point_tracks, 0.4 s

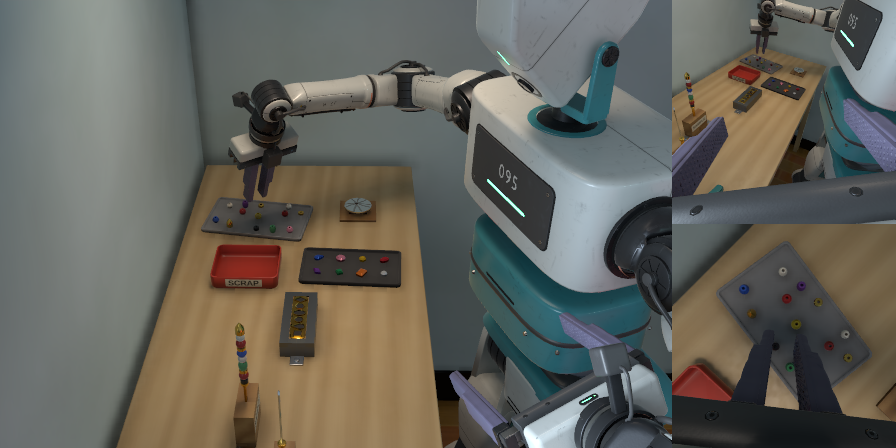R -167 -67 1664, -19 62 77, 83 -32 46, 23. L 196 143 867, -26 -24 94, 89 -44 14, 128. Base. Camera 1780, -1 -83 -55
0: (261.5, 151.6, 1.573)
1: (245.6, 194.1, 1.655)
2: (263.5, 188.0, 1.674)
10: (576.1, 404.1, 0.755)
11: (573.4, 323.2, 0.878)
12: (456.6, 386.5, 0.857)
base: (0.000, 0.000, 0.000)

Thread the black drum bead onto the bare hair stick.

0: (256.6, 170.0, 1.588)
1: (243.6, 209.7, 1.675)
2: (261.2, 205.1, 1.689)
